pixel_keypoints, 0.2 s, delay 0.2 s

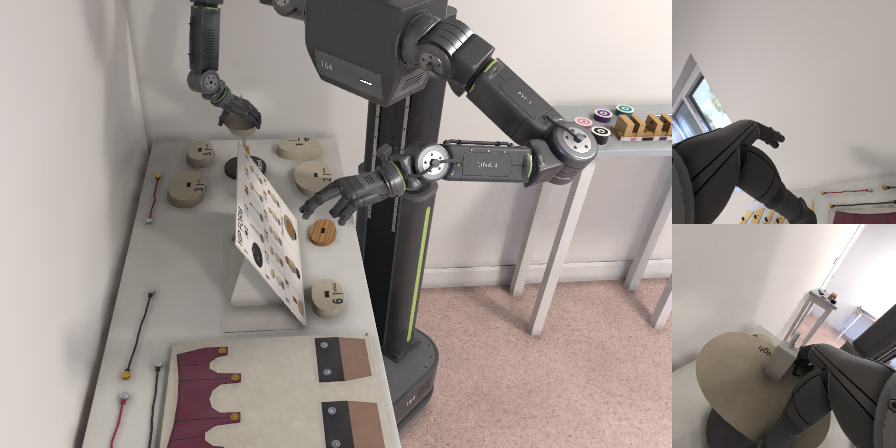R -284 -301 1943, -8 62 78, 97 -11 19, 81, tips 14 -19 99, 18 96 100, 3 90 105, -10 89 102, -24 87 86. L -19 -14 1143, -62 69 36, 63 17 76, 81, tips 13 10 103, 20 -89 104, 5 -89 105, -8 -33 56, -18 -33 50. Base. Camera 1124, 4 -80 -60

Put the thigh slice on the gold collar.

R404334522389380521422376521t495517504i500487504m501483501r500493502l501496502 L532413500506494500469479500t500500500i500500500m500500500r500500499l500500500 B500500500
